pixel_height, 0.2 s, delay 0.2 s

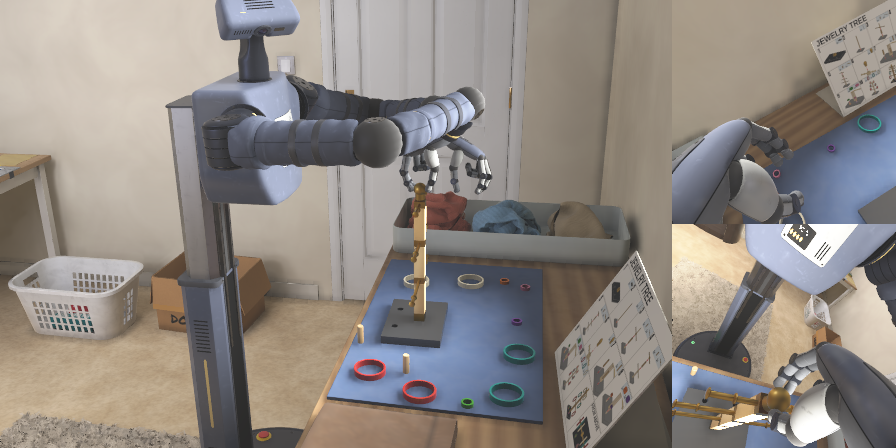R 174 520 1620, 0 100 -1, -86 0 52, 23, tips 14 28 124, 24 66 125, 7 66 125, -10 40 63, -21 39 57. L 311 581 1780, -10 95 -28, -94 0 33, 38, tips 15 -21 125, 24 -73 126, 6 -73 125, -10 -40 66, -22 -39 60. Base. Camera 892, -1 35 94, 100 4 0

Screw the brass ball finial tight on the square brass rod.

R419185371500601499485t502511497i499495499m500495498r500500495l500501496 L467187311500500500501t500500500i500499500m500500500r500500500l500500500 B500500500
